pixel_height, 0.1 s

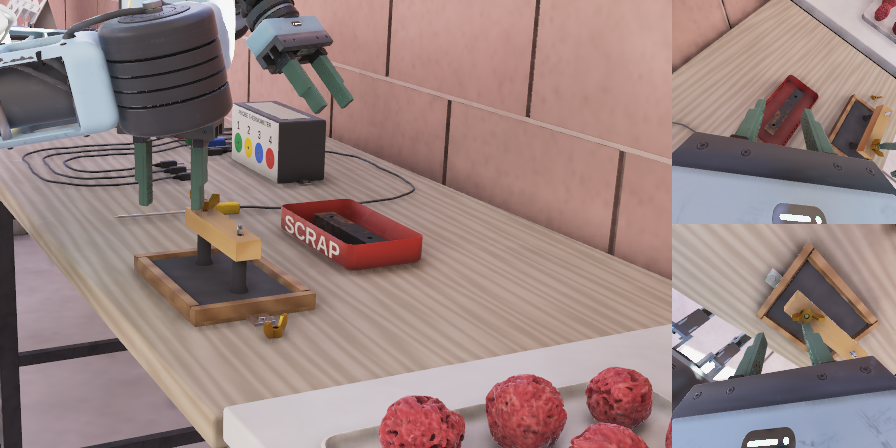R -175 316 1194, 1 100 1, 99 -1 -17, 50. L 2 231 1396, 58 71 -40, -57 0 -82, 50. Base. Camera 415, 1 28 96, 100 -4 0

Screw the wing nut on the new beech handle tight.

R163192099500500500500 L329099184 B500500500
